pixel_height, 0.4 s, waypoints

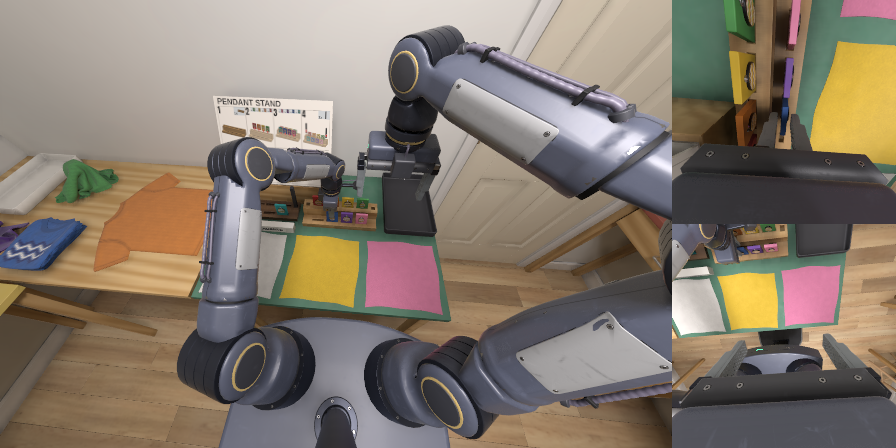R 110 337 316, 0 100 0, 100 0 -9, 110. L -16 679 531, 0 100 0, -9 0 -100, 18. Base. Head 5 55. Camera 759, 0 82 57, 100 0 0

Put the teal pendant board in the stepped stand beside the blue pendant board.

R389191421 L330206108 B500500500 E500500
